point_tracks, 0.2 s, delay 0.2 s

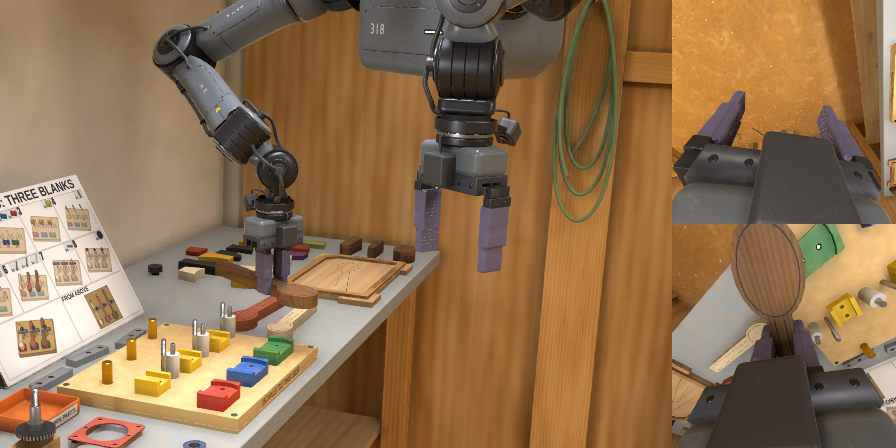R -111 107 1688, -4 98 22, -74 12 -66, 25. L 138 30 1106, -4 98 21, -59 -20 78, 94. Base. Camera 1456, 4 -98 -22
0: (273.1, 216.9, 1.662)
1: (281.4, 282.0, 1.703)
2: (261.0, 286.2, 1.673)
10: (463.0, 145.2, 1.080)
11: (423.1, 239.1, 1.151)
12: (491.7, 260.7, 1.062)
base: (0.000, 0.000, 0.000)

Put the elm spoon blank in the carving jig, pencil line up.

0: (251.2, 214.2, 1.620)
1: (253.2, 281.8, 1.654)
2: (246.3, 284.4, 1.637)
10: (463.0, 145.1, 1.080)
11: (423.1, 239.0, 1.151)
12: (491.7, 260.7, 1.061)
